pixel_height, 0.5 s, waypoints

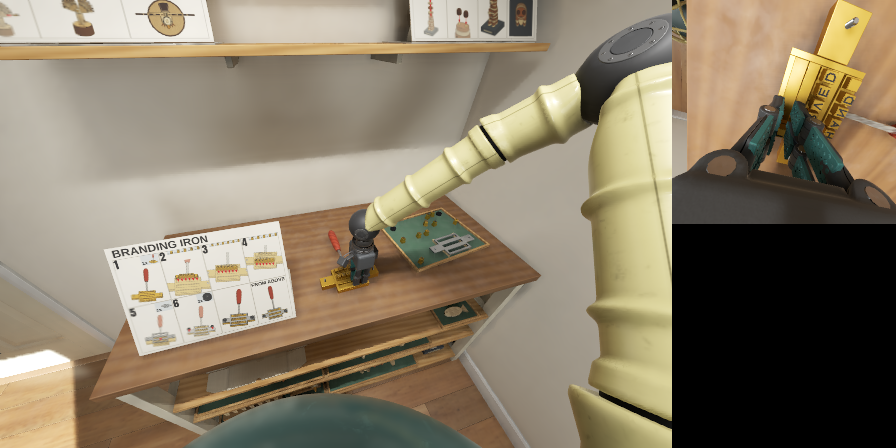R 77 621 466, 0 100 0, -30 0 95, 12. Base. Camera 662, 0 64 77, 100 0 0

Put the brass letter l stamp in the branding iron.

R358276041500500500511 B500500500
